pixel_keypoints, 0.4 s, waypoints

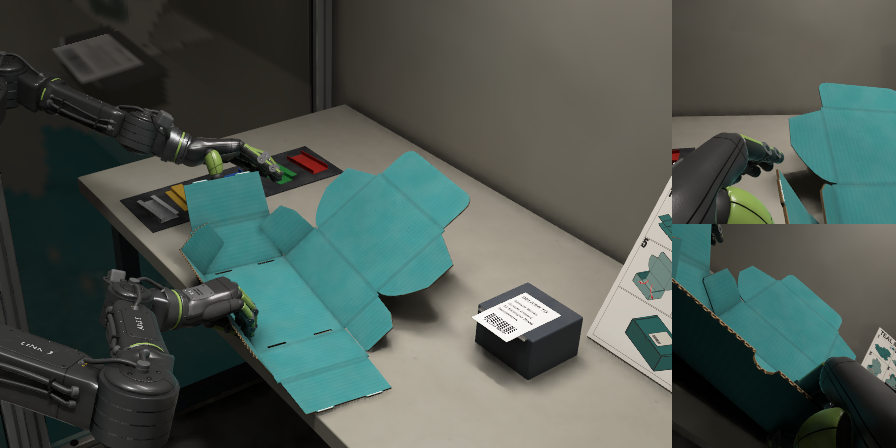R -158 161 1581, 39 60 70, 71 -68 20, 0, tips 15 40 124, 21 53 124, 4 52 126, -13 50 119, -27 51 109. L -153 -62 1792, 58 81 -6, -76 52 -39, 96, tips 14 13 122, 21 -106 124, 4 -106 126, -13 -107 122, -27 -102 104. Base. Camera 960, 1 -86 -50

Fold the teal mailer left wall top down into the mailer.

R365586501395658500406642501t497527487i499487494m501491495r500498499l500500500 L383364493391470492445424490t503500500i500500500m500500500r500500500l499497498 B500500500
